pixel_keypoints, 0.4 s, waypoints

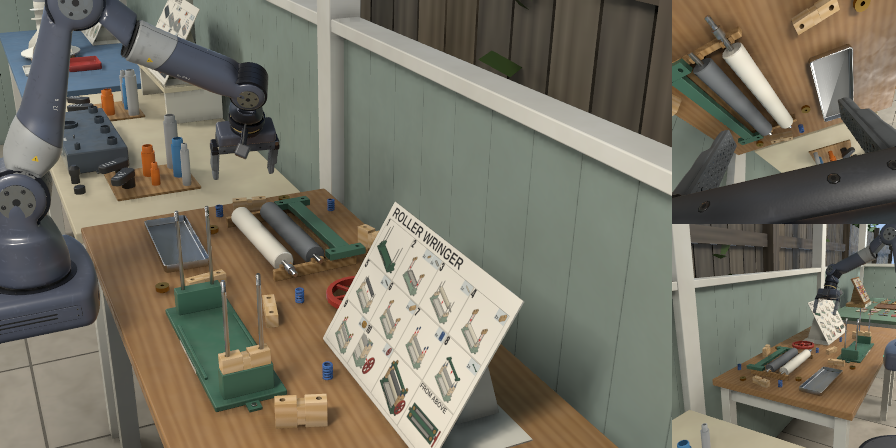R -189 -111 1805, -13 64 75, -96 12 -26, 104. Base. Camera 898, -1 -91 -41

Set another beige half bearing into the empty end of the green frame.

R411359591436413586381420589 B500500500
